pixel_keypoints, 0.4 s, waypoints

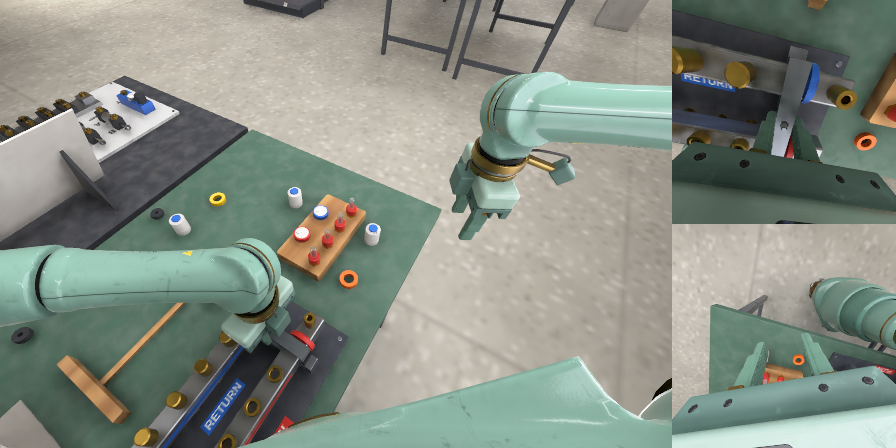R 217 -7 521, -1 60 80, -3 80 -60, 48. L -116 190 544, 0 61 79, 54 -67 52, 23. Base. Camera 630, 0 -61 -79

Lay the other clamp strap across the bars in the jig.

R654414500 L421618504445638510424679496 B500500500
